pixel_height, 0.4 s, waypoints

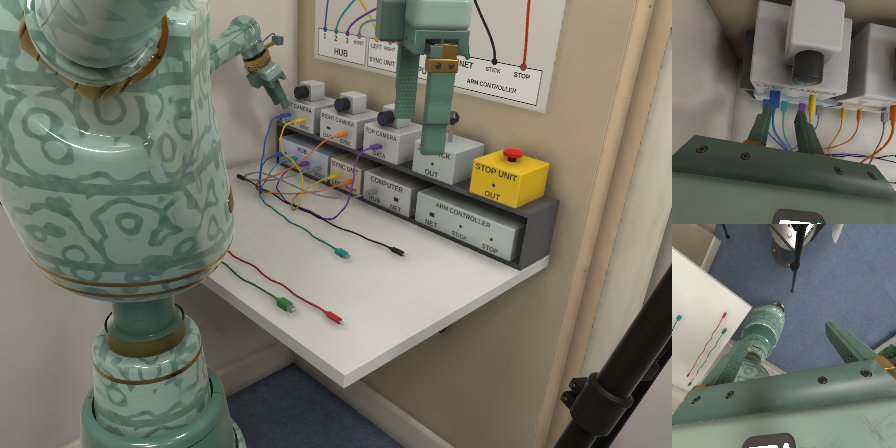R 85 160 575, 0 100 0, 10 0 -99, 110. L -133 403 1603, 40 86 31, 60 0 -80, 32. Base. Camera 611, 2 43 90, 100 -4 0

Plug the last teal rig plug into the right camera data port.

R417121451 L288099239500541500500 B500500500
